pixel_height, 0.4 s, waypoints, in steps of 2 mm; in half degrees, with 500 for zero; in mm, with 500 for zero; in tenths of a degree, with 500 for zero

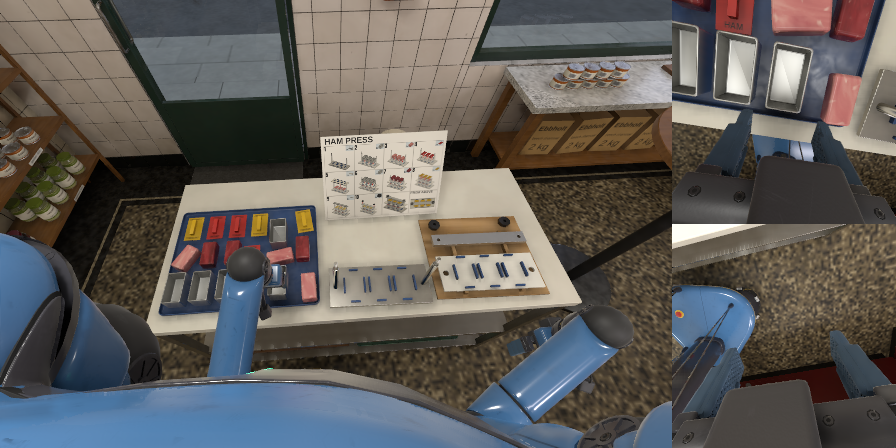R 490 762 127, 0 100 0, 100 0 5, 94. L -180 742 287, -1 98 21, 100 0 7, 65. Base. Camera 1744, 0 84 54, 100 0 0

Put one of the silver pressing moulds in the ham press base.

R532347491 L277280453 B500500500
